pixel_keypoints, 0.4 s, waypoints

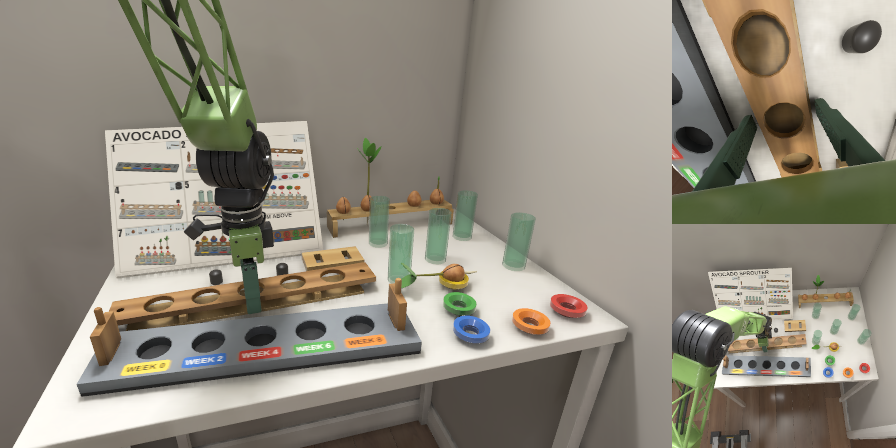R -149 123 683, 1 92 40, -28 -38 88, 78. Base. Camera 402, -1 -92 -40

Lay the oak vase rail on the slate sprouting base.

R408511500417617525414588479 B500500500
